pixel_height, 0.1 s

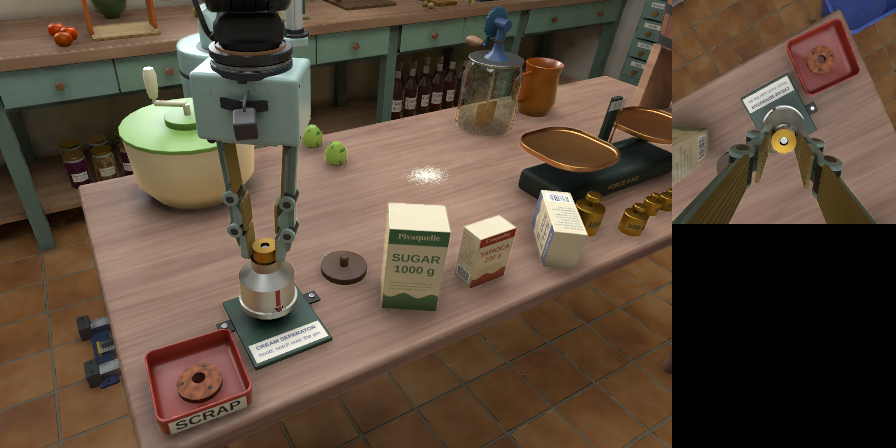R -89 415 553, 0 100 -1, -99 0 13, 34. Camera 555, 1 57 82, 100 -2 0

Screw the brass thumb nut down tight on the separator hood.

R264239140500517500466
